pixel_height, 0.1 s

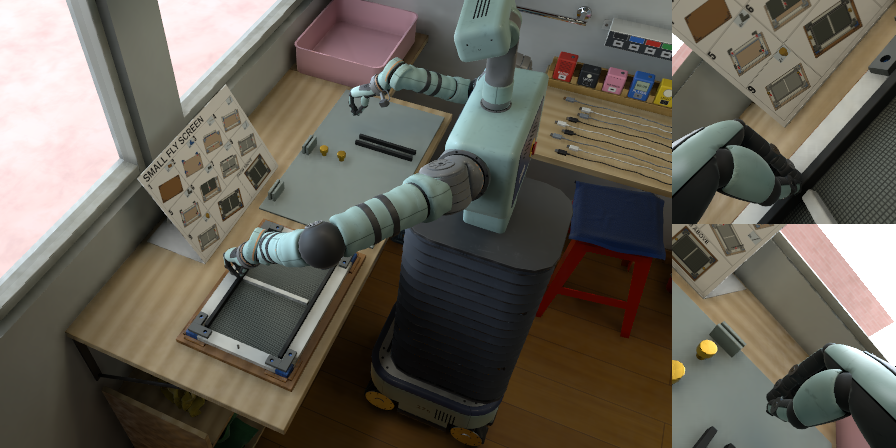R 63 1257 1568, -10 99 4, -90 -11 42, 0, tips 13 37 104, 18 44 106, 4 41 105. L -250 1332 1011, 0 100 1, 88 1 -47, 0, tips 11 -35 104, 17 -40 105, 4 -40 104. Base. Camera 1384, 0 75 66, 100 0 0

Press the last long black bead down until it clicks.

R356111127500498500500t500502499i499498500m499500499 L240272047499500499500t503484494i499508496m501504498 B500500500
